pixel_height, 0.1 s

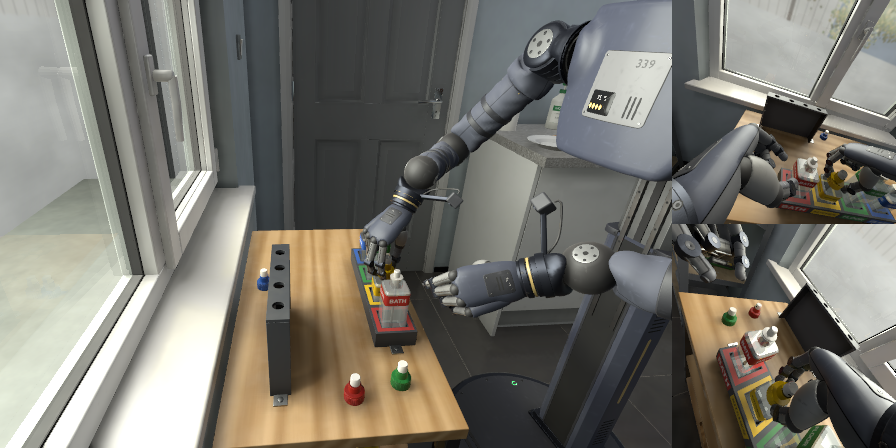R 124 452 711, 0 100 0, -75 0 -66, 27, tips 13 24 124, 25 66 126, 6 66 125, -10 43 56, -22 42 51. L 192 376 559, -36 57 74, 90 0 44, 16, tips 15 -25 124, 15 -69 125, 6 -43 74, -10 -40 66, -22 -39 60. Camera 556, 2 44 90, 100 -3 0

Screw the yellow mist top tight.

R384269101500551500486t505522494i498488497m500493498r500500500l501499501 L438280179500500500499t500500500i500501500m500500500r500500500l501500499
